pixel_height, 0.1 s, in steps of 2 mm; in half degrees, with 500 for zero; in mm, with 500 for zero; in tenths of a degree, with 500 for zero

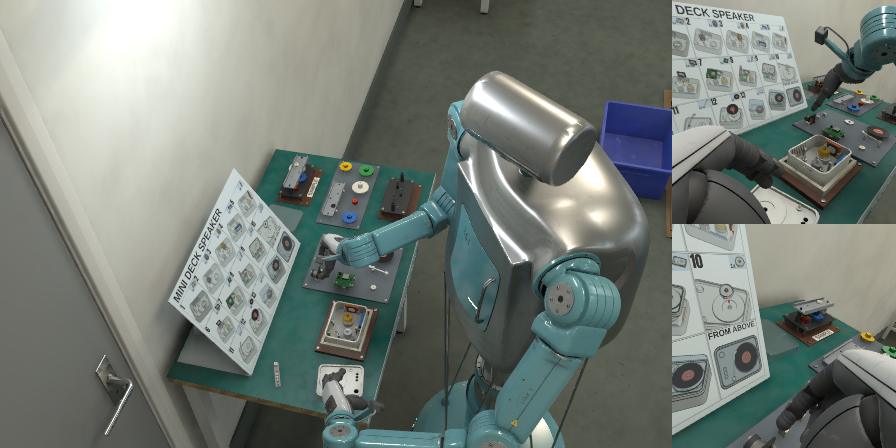R -123 1483 1171, -41 91 -4, -11 0 99, 25, tips 15 19 124, 15 75 125, 7 44 74. L -33 1440 795, 52 67 53, 71 0 -70, 96, tips 15 12 123, 21 -106 124, 4 -106 125. Base. Camera 2367, -4 75 66, 100 6 0

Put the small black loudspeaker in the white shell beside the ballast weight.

R317262441500519500499t500500500i500500500m500500500 L359389463 B500500500
